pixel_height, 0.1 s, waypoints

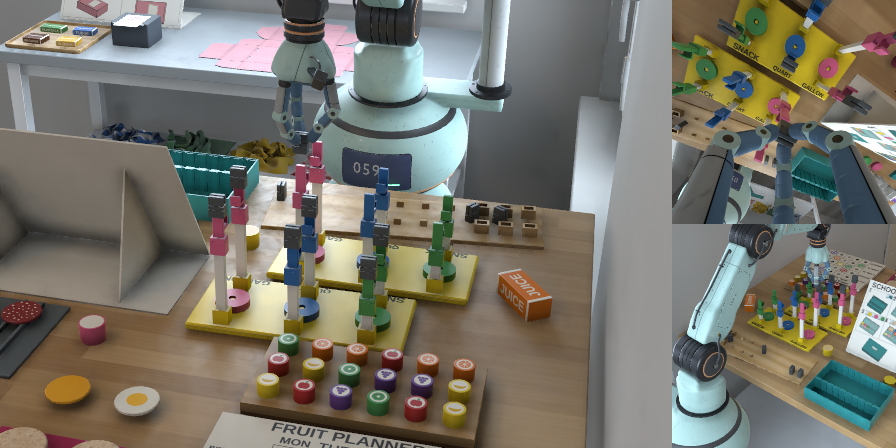R -43 603 1457, -2 100 -1, -97 -1 24, 13, tips 0 -15 145, 14 7 146, -12 7 146. Base. Camera 862, 1 46 89, 100 -1 0

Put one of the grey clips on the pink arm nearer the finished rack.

R302139246500500500487t500507497i489495495m511495495 B500500500
